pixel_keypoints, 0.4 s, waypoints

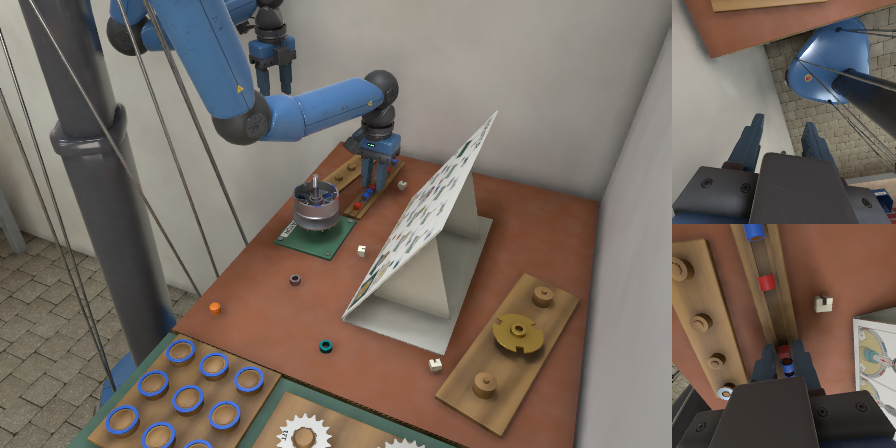R 86 -95 1212, -1 79 62, 87 31 -38, 24. L -140 -308 1244, 0 79 62, -76 41 -51, 49. Base. Camera 704, 1 -79 -62

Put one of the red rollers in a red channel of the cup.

R540366500529433499544439501 L435225500 B500500500
